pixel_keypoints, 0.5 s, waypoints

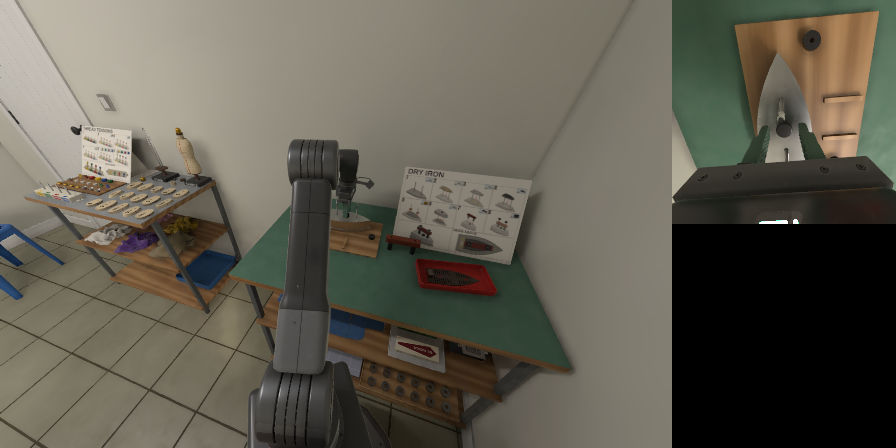R 45 -50 940, -1 80 60, -28 57 -77, 41. Camera 603, 0 -80 -60

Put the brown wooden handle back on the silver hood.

R522416413
